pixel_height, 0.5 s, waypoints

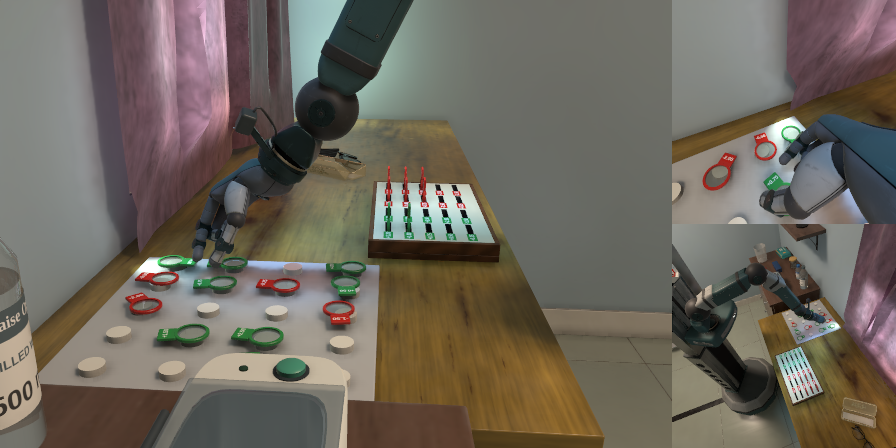R -161 298 739, -36 81 -47, -57 21 80, 23, tips 15 20 125, 15 74 125, 6 44 74. Base. Camera 354, 0 33 94, 100 0 0

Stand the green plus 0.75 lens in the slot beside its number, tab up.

R209278024506495515501t500500500i500500500m500500500
